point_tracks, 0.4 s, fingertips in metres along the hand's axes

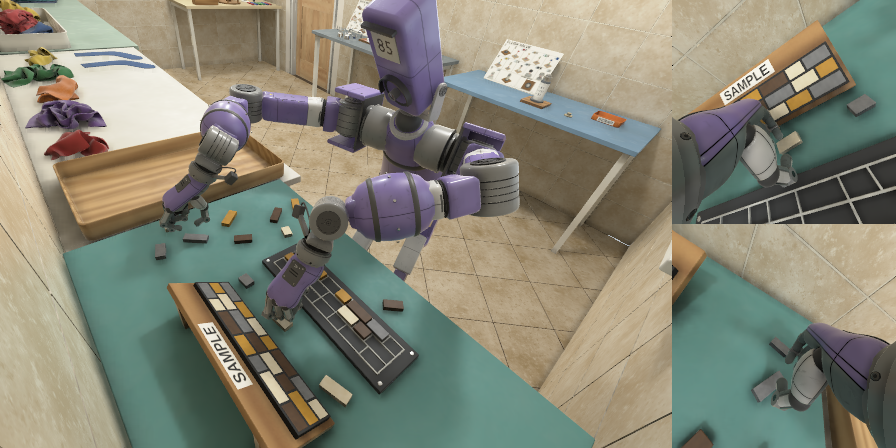R -362 11 806, -9 75 65, -85 28 -45, 15, tips 17 26 107, 17 68 108, 7 44 74, -10 41 66. L -95 171 671, -1 69 72, 67 -53 52, 16, tips 17 -25 107, 17 -68 108, 6 -44 74, -10 -41 66. Base. Camera 605, 10 -76 -64
0: (177.2, 187.0, 0.728)
1: (195.5, 225.2, 0.814)
2: (180.5, 229.4, 0.798)
3 thumb: (0.017, 0.026, 0.107)
4 index: (0.017, 0.068, 0.108)
5 middle: (0.007, 0.044, 0.074)
6 ring: (-0.010, 0.041, 0.066)
10: (282.6, 272.4, 0.585)
11: (295.0, 300.8, 0.680)
12: (282.1, 312.3, 0.662)
13 thumb: (0.017, -0.025, 0.107)
14 index: (0.017, -0.068, 0.108)
15 middle: (0.006, -0.044, 0.074)
16 ring: (-0.010, -0.041, 0.066)
base: (0.000, 0.000, 0.000)

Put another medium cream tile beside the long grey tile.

0: (155.8, 178.6, 0.759)
1: (175.0, 216.7, 0.844)
2: (160.3, 220.1, 0.829)
6 ring: (-0.010, 0.040, 0.065)
10: (282.8, 272.5, 0.584)
11: (295.2, 300.9, 0.680)
12: (282.3, 312.4, 0.662)
